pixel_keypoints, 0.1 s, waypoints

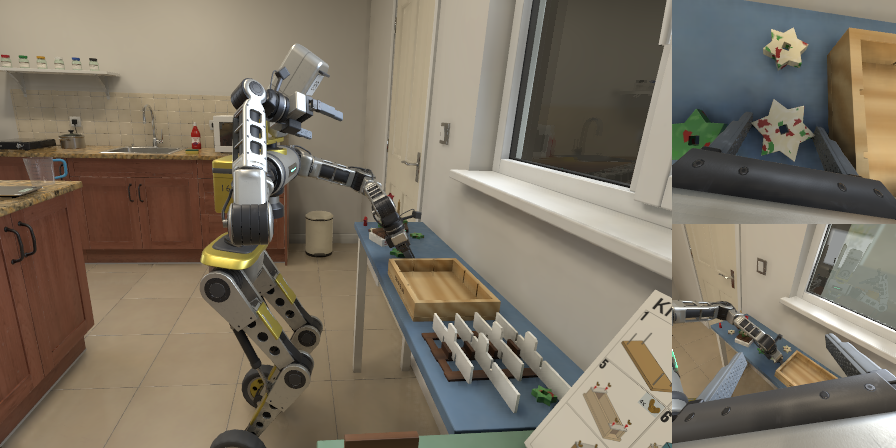R -35 -248 990, 74 13 66, 67 -21 -71, 110. L 255 124 1313, 48 85 21, -8 28 -96, 84. Base. Camera 1276, 3 -96 -28

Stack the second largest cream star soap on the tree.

L558504498575557502572542495 B500500500
